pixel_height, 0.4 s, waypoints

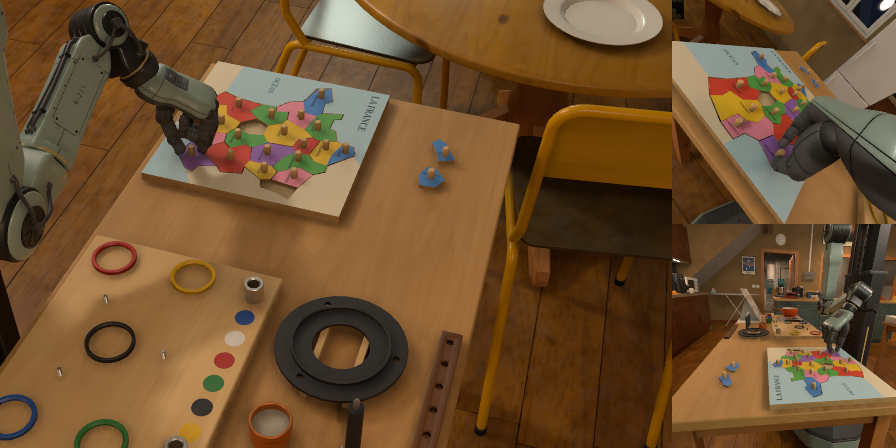R -202 983 1230, -1 100 -3, 100 1 6, 8, tips 20 37 149, 21 74 150, 8 54 76, -14 51 68. Base. Camera 1019, 3 68 73, 100 -4 0

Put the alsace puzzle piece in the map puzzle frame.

R192135055500501500501t500500500i499502500m500499510r500498511 B500500500
